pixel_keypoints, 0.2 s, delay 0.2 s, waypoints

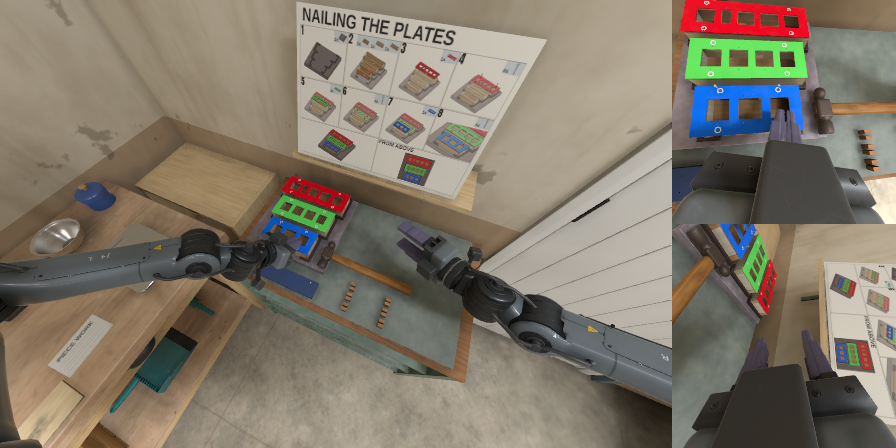R 169 30 568, -56 -53 64, -15 -69 -70, 50. L -120 58 683, 42 -10 90, 80 50 -32, 2. Base. Head 8 58. Camera 728, 0 -53 -85

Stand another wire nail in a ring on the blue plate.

R609563500 L431540501461530503457526499 B500500500
